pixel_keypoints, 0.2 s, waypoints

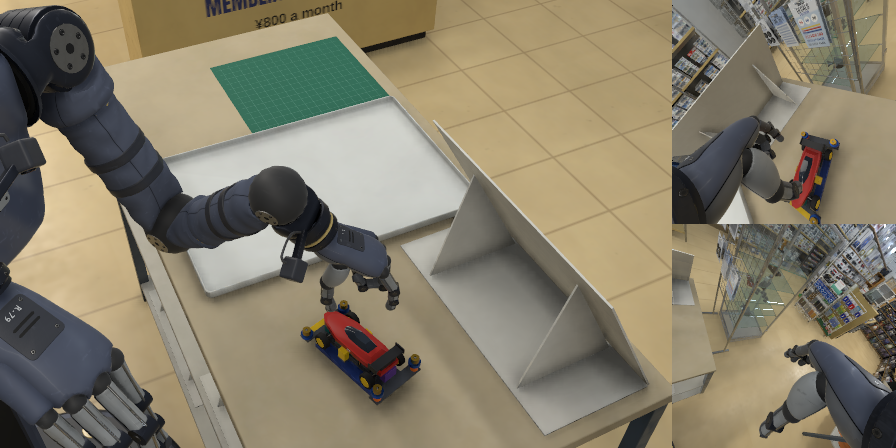R -191 150 622, 0 71 70, 90 30 -30, 96, tips 15 -12 123, 21 106 124, 4 106 125, -13 107 122, -28 104 102. L 33 111 1107, 0 71 71, -100 2 -2, 45, tips 15 -8 124, 15 -90 125, 7 -44 75, -9 -40 66, -21 -39 59. Base. Camera 1010, 0 -71 -70

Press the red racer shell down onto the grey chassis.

R222636501201740501320822501t500500500 L526532508505614511543625501t500495500i500506500m500500500l500500500 B500500500
